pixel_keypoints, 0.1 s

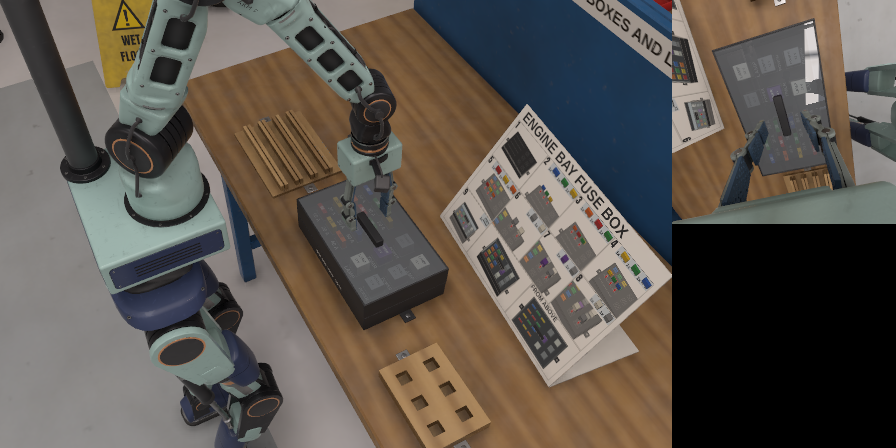R 60 -22 1317, 2 62 78, -89 38 -27, 60. Base. Camera 1156, -1 -63 -78

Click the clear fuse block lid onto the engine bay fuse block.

R527395478550448482501479477 B500500500
